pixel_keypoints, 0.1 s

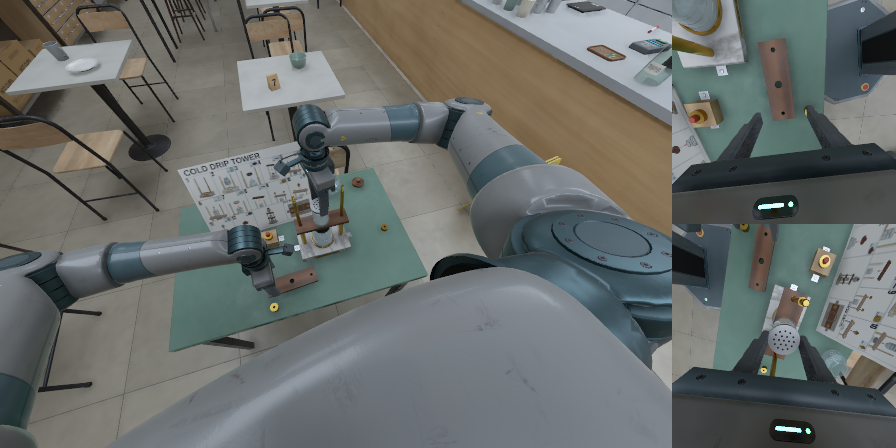R -50 -61 681, 0 52 85, -44 -77 47, 56. L -201 179 719, 0 52 86, 33 81 -49, 83. Base. Camera 804, 0 -52 -86

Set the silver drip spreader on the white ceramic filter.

R480431512487483516479461505 L426561500 B500500500
